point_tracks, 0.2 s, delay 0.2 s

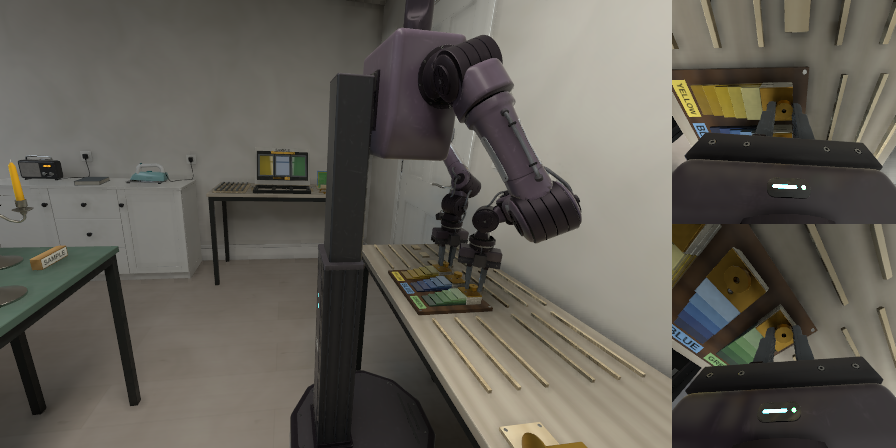R 413 185 913, -4 96 28, 93 14 -35, 25. L 387 134 1074, -4 96 28, 100 3 6, 23. Base. Camera 478, 4 -96 -28
0: (479.7, 247.1, 0.879)
1: (464.6, 283.0, 0.921)
2: (480.8, 286.2, 0.905)
10: (449.7, 228.6, 1.039)
11: (450.5, 261.1, 1.075)
12: (438.6, 260.9, 1.072)
base: (0.000, 0.000, 0.000)

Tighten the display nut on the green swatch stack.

0: (479.5, 246.9, 0.880)
1: (465.7, 279.8, 0.941)
2: (479.8, 289.1, 0.887)
10: (449.8, 228.4, 1.040)
11: (452.4, 263.5, 1.054)
12: (437.2, 258.1, 1.095)
